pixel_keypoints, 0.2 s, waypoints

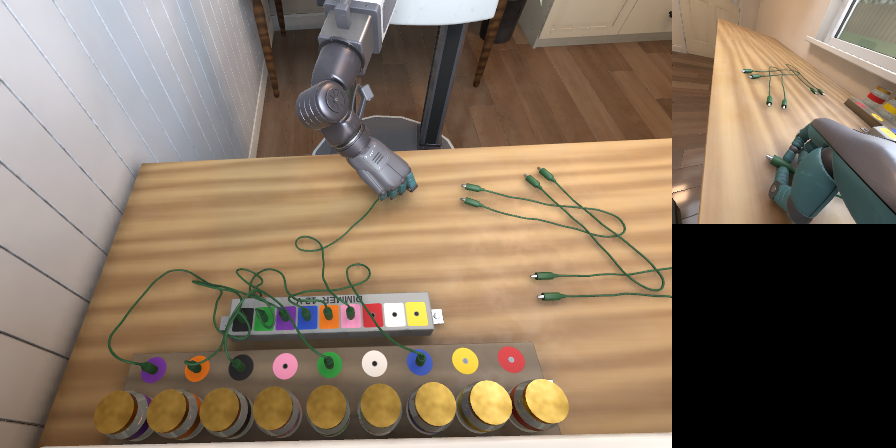R 118 -78 753, 24 34 91, 75 53 -40, 0, tips 19 37 103, 19 59 104, 6 32 78, -8 29 71, -16 31 62. Base. Camera 582, -5 -56 -83

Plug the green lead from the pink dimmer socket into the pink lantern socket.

R550396500t499503498i501493497m501499496r500499496l500500498 B500500500
